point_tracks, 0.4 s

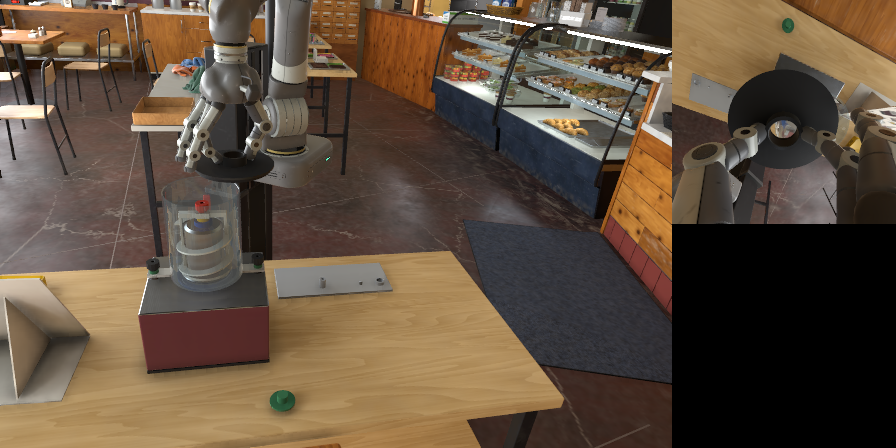R -205 -144 964, -7 89 46, -85 18 -49, 44, tips 0 -35 175, 30 96 176, 0 32 177, -30 95 176. Base. Camera 787, 6 -88 -47
0: (230.8, 90.1, 0.909)
1: (247.3, 149.1, 0.979)
2: (216.9, 152.6, 0.948)
3: (0.000, -0.035, 0.175)
4: (0.030, 0.096, 0.176)
5: (0.000, 0.032, 0.177)
6: (-0.030, 0.095, 0.176)
base: (0.000, 0.000, 0.000)

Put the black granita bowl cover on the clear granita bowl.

0: (195.0, 102.4, 0.910)
1: (210.5, 161.2, 0.976)
2: (185.7, 163.4, 0.955)
3: (0.000, -0.011, 0.168)
4: (0.030, 0.095, 0.176)
5: (0.000, -0.003, 0.164)
6: (-0.030, 0.095, 0.177)
